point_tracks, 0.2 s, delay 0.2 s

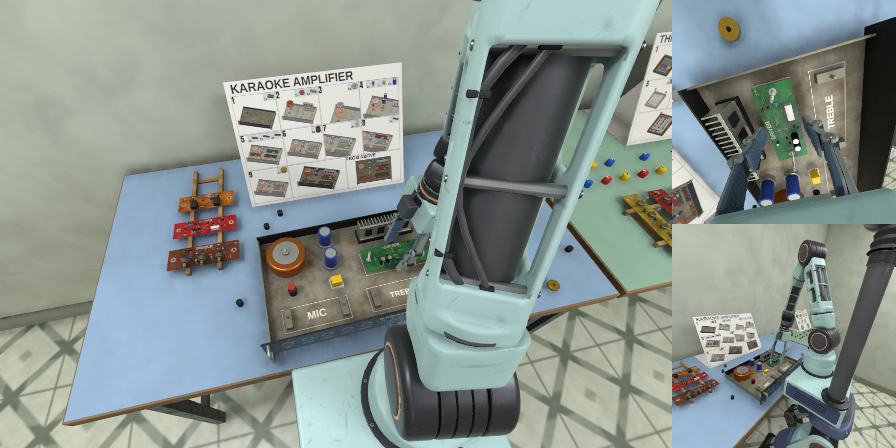R 138 56 694, -21 61 76, 24 79 -57, 65. Base. Camera 644, 0 -59 -81
0: (419.4, 213.7, 0.603)
1: (390.6, 232.7, 0.718)
2: (404.2, 264.5, 0.670)
base: (0.000, 0.000, 0.000)

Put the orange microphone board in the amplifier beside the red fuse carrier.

0: (401.6, 187.0, 0.561)
1: (375.5, 211.7, 0.677)
2: (388.8, 243.9, 0.629)
